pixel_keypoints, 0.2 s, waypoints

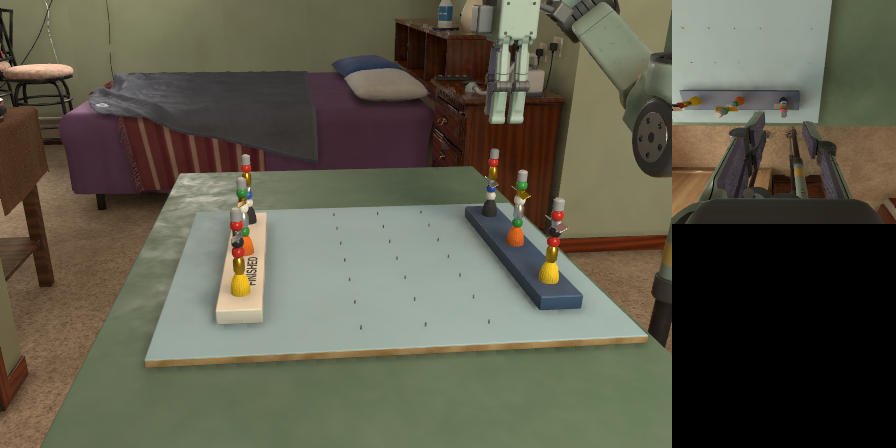R 232 -167 869, 0 93 36, -9 -36 93, 48. Base. Camera 355, 0 -93 -37

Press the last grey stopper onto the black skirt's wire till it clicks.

R671175494675319476651301511 B500500500
